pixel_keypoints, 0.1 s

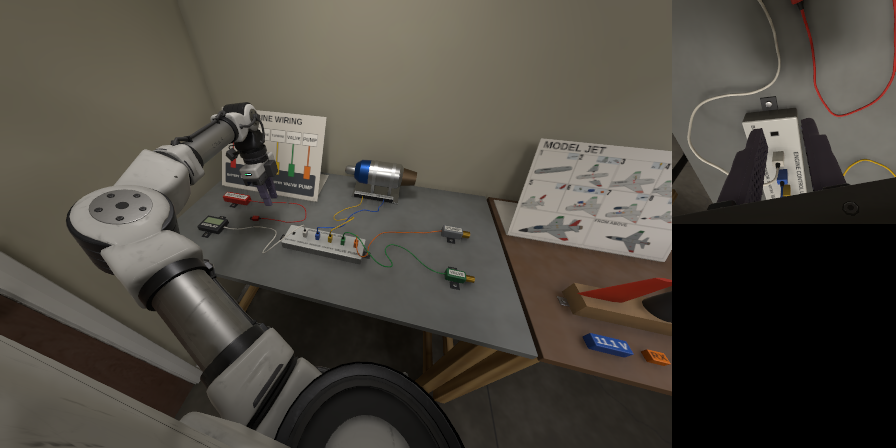R -196 -78 671, 13 77 62, 18 -64 75, 30. Camera 550, 0 -71 -70

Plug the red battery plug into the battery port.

R426403522425463527430450526
